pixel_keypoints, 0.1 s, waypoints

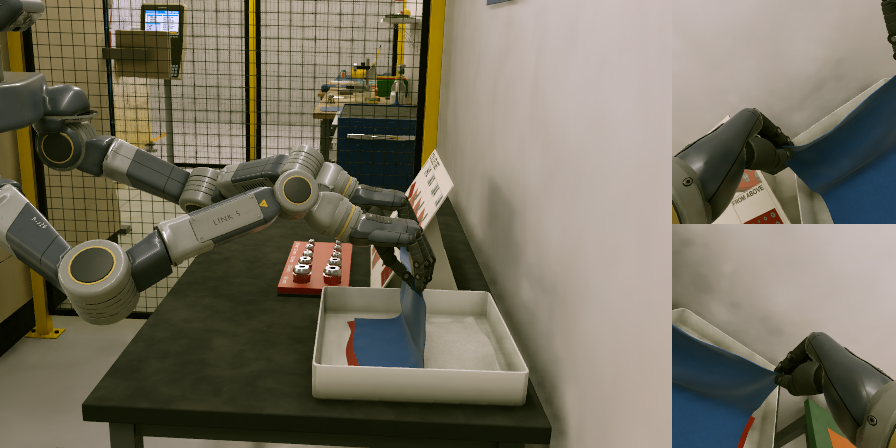R 128 88 1097, 43 87 24, 90 -41 -13, 0, tips 14 40 125, 21 51 126, 4 50 125, -12 47 121, -27 49 110. L 128 38 1300, 43 88 22, -90 40 16, 0, tips 16 -42 125, 23 -53 127, 5 -50 126, -13 -47 122, -28 -49 109. Base. Camera 554, 2 -96 -27

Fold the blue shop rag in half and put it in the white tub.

R556507507582608505593601505t502518494i499490496m500496498l500501500 L546465505567552505577546504t501483494i498512496m500503498r500499500l501500500 B500500500
